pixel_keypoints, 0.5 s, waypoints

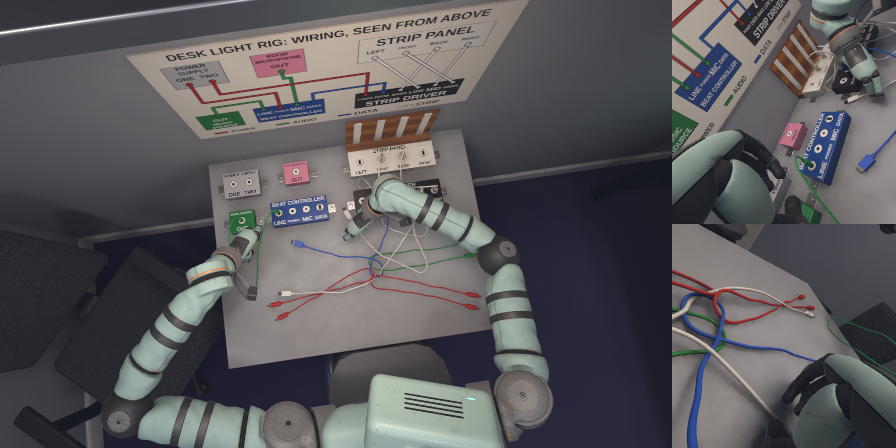R 59 19 1156, 1 16 99, -83 56 -8, 11, tips 14 23 90, 14 56 92, 5 36 62. L -193 52 985, 2 17 99, -34 93 -15, 11, tips 14 -23 91, 14 -57 91, 5 -36 62. Base. Camera 1150, -2 -17 -99

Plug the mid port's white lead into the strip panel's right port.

R522499509524506508517512508t500502500i500498500m500500500 L406521500416538500419524499t501500500i500501500m500500500 B500500500
